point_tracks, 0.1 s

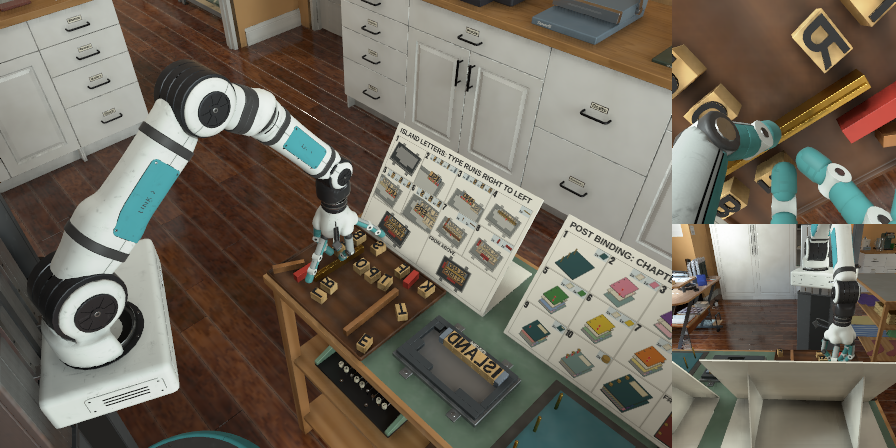R 3 67 1387, 5 73 68, -63 -51 59, 18, tips 0 -17 147, 113 -37 129, 10 14 146, -10 14 146, -112 -36 129. Base. Camera 1057, -5 -73 -68
0: (334.0, 214.2, 1.305)
1: (341.2, 254.6, 1.376)
2: (331.5, 246.3, 1.398)
3: (0.000, -0.017, 0.147)
4: (0.113, -0.037, 0.129)
5: (0.010, 0.014, 0.146)
6: (-0.010, 0.014, 0.146)
7: (-0.112, -0.036, 0.129)
base: (0.000, 0.000, 0.000)

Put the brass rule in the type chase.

0: (332.9, 213.9, 1.310)
1: (340.1, 254.2, 1.381)
2: (330.4, 245.9, 1.403)
3: (0.000, -0.017, 0.146)
6: (-0.010, 0.013, 0.146)
